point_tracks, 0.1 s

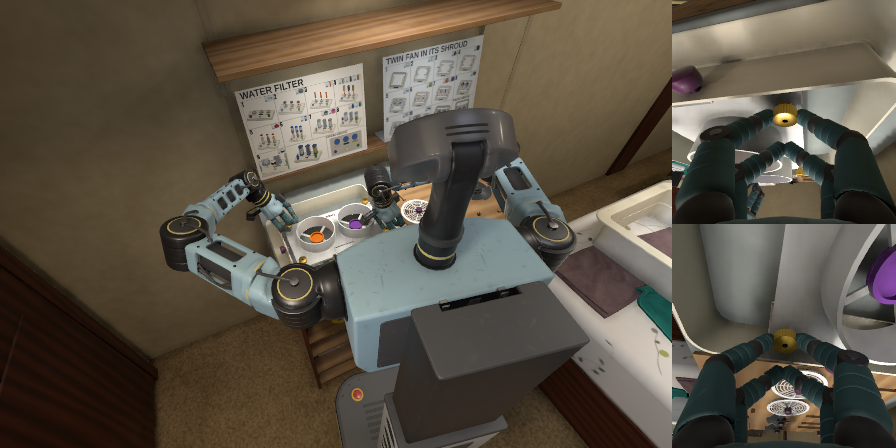R 178 6 1032, 29 55 78, -55 -57 61, 17, tips 18 -15 131, 19 18 131, -19 5 127, -19 -7 127. L -150 -5 1065, 52 51 68, -22 -69 69, 17, tips 19 18 130, 19 -16 130, -19 -5 126, -19 7 127. Base. Camera 828, -6 -69 -72
0: (383.1, 203.0, 0.938)
1: (393.3, 228.2, 1.021)
2: (385.8, 221.7, 1.043)
3: (0.018, -0.015, 0.131)
4: (0.019, 0.018, 0.131)
5: (-0.019, 0.005, 0.127)
6: (-0.019, -0.007, 0.127)
10: (266.6, 201.7, 0.983)
11: (289.8, 217.9, 1.078)
12: (291.2, 225.4, 1.052)
13: (0.019, 0.018, 0.130)
14: (0.019, -0.016, 0.130)
15: (-0.019, -0.005, 0.126)
16: (-0.019, 0.007, 0.127)
base: (0.000, 0.000, 0.000)

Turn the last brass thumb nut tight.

0: (379.9, 201.3, 0.946)
1: (391.2, 229.3, 1.017)
2: (390.5, 224.3, 1.033)
3: (0.018, -0.001, 0.125)
4: (0.019, -0.004, 0.121)
5: (-0.019, -0.003, 0.122)
6: (-0.019, 0.002, 0.123)
10: (269.2, 196.6, 0.998)
11: (291.8, 221.1, 1.067)
12: (289.1, 225.7, 1.052)
13: (0.019, 0.004, 0.125)
14: (0.019, 0.003, 0.122)
15: (-0.019, 0.003, 0.122)
16: (-0.019, -0.002, 0.123)
